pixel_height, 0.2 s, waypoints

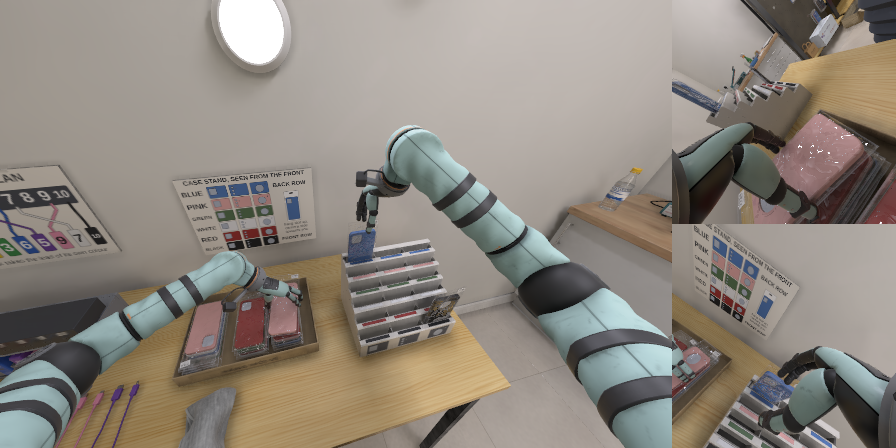R 66 295 429, -17 97 -15, -16 12 98, 46, tips 12 10 105, 20 68 105, 5 68 105. L -156 564 401, 3 99 12, -99 4 -10, 76, tips 13 5 105, 18 -84 106, 3 -84 105. Base. Head 6 32. Camera 675, 0 57 82, 100 0 0

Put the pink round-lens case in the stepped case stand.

R362229373486506505501t500500499i500500500m500500500 L282303123512513501485t499489501i500506501m500504500 B500500500 E500501
